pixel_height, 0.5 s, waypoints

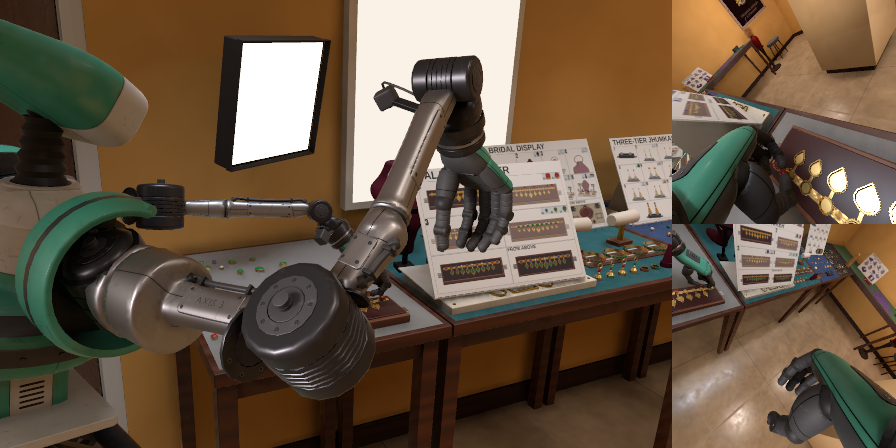R 163 263 746, -13 98 -13, 70 19 69, 36, tips 15 21 124, 21 72 125, 4 72 125, -12 73 122, -27 75 109. L 84 562 1208, 6 100 -1, -99 7 11, 2, tips 18 -34 106, 19 -56 108, 6 -45 63, -10 -43 56, -22 -42 51. Base. Camera 600, 1 31 95, 100 -2 0

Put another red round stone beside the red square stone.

R453238338500500499499t500500500i500501500l499500500 L370296036500500499498t500497498i500503498m500501504r500502504l501501503 B500500499
